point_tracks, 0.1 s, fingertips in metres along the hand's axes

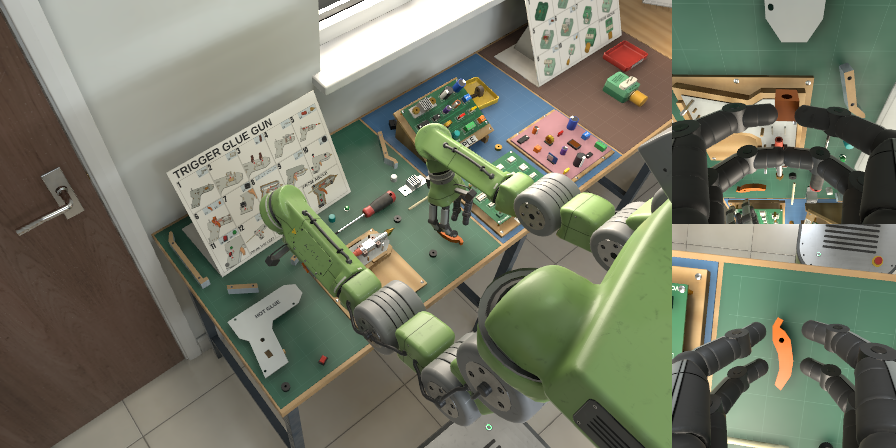R 295 0 1475, 30 74 60, -69 61 -40, 29, tips 18 -22 146, 18 23 146, -18 22 146, -18 -23 147. L -51 83 1358, 20 45 87, -60 -65 47, 12, tips 18 15 131, 18 -13 131, -18 -6 128, -18 6 128. Base. Camera 2009, 0 -58 -81
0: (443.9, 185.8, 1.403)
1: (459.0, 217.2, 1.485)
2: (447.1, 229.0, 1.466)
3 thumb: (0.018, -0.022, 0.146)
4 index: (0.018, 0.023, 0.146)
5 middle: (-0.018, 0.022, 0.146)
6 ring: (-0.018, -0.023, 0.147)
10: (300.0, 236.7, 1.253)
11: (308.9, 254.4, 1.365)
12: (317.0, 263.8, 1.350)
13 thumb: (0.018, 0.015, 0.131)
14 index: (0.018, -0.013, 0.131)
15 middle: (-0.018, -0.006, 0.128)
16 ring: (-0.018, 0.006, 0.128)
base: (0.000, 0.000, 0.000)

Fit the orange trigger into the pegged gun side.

0: (443.3, 189.0, 1.420)
1: (458.8, 219.5, 1.502)
2: (448.4, 231.9, 1.480)
6 ring: (-0.018, -0.023, 0.146)
10: (300.0, 236.8, 1.253)
11: (310.4, 256.2, 1.362)
12: (315.5, 262.1, 1.353)
13 thumb: (0.018, 0.010, 0.128)
14 index: (0.019, -0.003, 0.125)
15 middle: (-0.018, -0.003, 0.126)
16 ring: (-0.018, 0.003, 0.126)
